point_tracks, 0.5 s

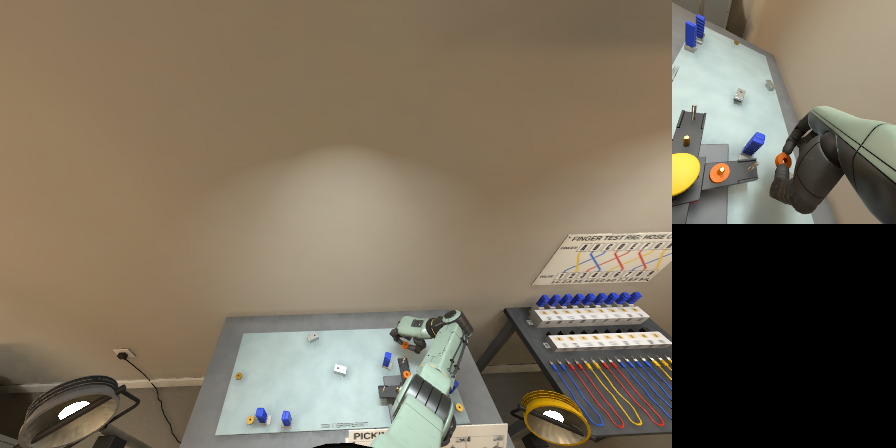R 266 467 935, 0 80 59, -82 -34 46, 9, tips 22 36 129, 24 74 131, 8 54 76, -14 52 67. Base. Camera 1070, 0 -80 -60
0: (409.6, 327.1, 0.863)
1: (407.7, 346.4, 0.928)
2: (400.5, 342.1, 0.941)
3: (0.022, 0.036, 0.129)
4: (0.024, 0.074, 0.131)
5: (0.008, 0.054, 0.076)
6: (-0.014, 0.052, 0.067)
base: (0.000, 0.000, 0.000)

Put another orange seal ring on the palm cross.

0: (409.4, 330.4, 0.846)
1: (405.7, 349.6, 0.911)
2: (401.7, 345.2, 0.924)
3: (0.023, 0.039, 0.127)
4: (0.025, 0.070, 0.129)
